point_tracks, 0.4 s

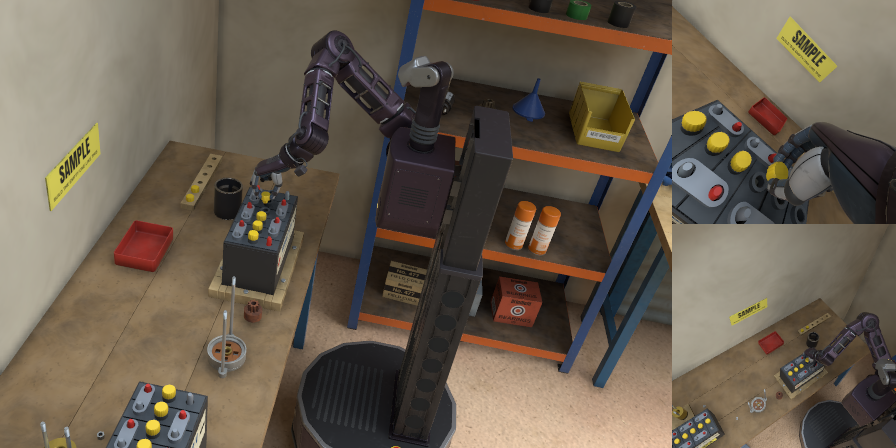R -177 -75 1756, -13 79 59, -98 -19 4, 17, tips 13 24 104, 20 53 105, 6 54 106, -8 36 47, -18 35 43. Base. Camera 2011, 13 -79 -59
0: (268.2, 152.7, 1.685)
1: (271.9, 194.8, 1.755)
2: (257.6, 192.0, 1.757)
3: (0.013, 0.024, 0.104)
4: (0.020, 0.053, 0.105)
5: (0.006, 0.054, 0.106)
6: (-0.008, 0.036, 0.047)
7: (-0.018, 0.035, 0.043)
base: (0.000, 0.000, 0.000)

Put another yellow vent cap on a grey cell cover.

0: (268.0, 157.9, 1.693)
1: (268.9, 199.1, 1.763)
2: (260.3, 197.4, 1.764)
3: (0.014, 0.038, 0.100)
4: (0.019, 0.048, 0.103)
5: (0.005, 0.044, 0.102)
